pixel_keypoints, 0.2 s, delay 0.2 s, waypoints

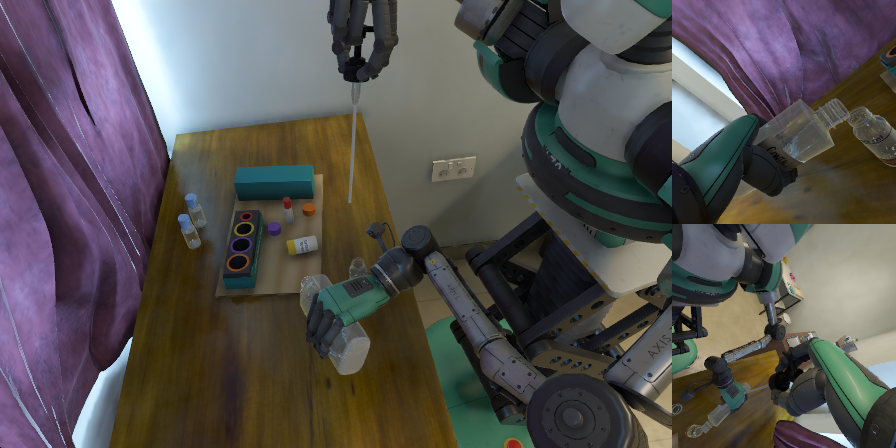R 26 -187 544, -5 86 50, 68 40 -61, 23, tips 15 25 124, 24 63 125, 6 63 126, -10 43 56, -22 42 51. L -26 188 747, -36 86 37, 83 11 55, 11, tips 16 -23 123, 29 -54 126, 6 -43 124, -12 -48 122, -27 -63 109. Base. Camera 1508, -6 -70 -72

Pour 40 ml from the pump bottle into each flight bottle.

R530112500513258492530265508t503526491i497486495m500489496r500500500l500500500 L510580499489671494478672502t502473493i490519492m499503498r501504498l500500500 B500500500
